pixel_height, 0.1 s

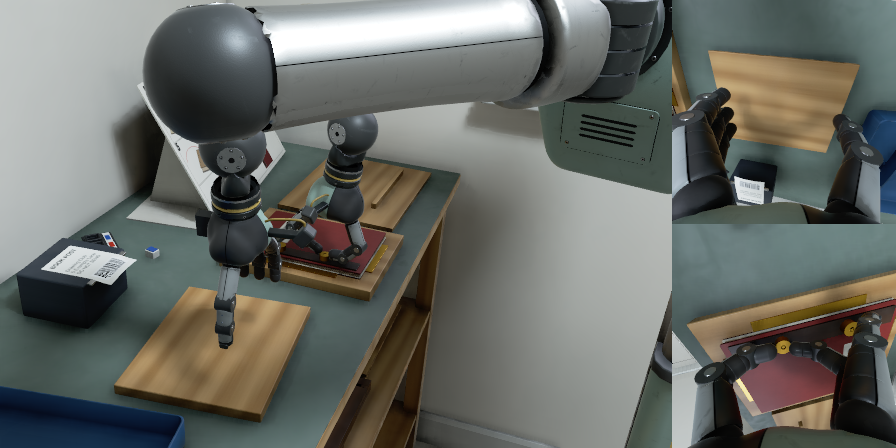R 11 614 1068, -14 99 7, -88 -16 44, 12, tips 0 -16 128, 23 88 140, 0 13 130, -23 87 141. L -95 544 820, 3 99 13, -22 13 -97, 118, tips 0 69 145, 23 -67 147, 0 -67 147, -23 -67 147. Base. Camera 654, 2 46 89, 100 -5 0

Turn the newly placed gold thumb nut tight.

R323255040500500500488t500502499i500505496m500497499r500500500 L242299110500500500501t500500500i500500500m500500500r500500500
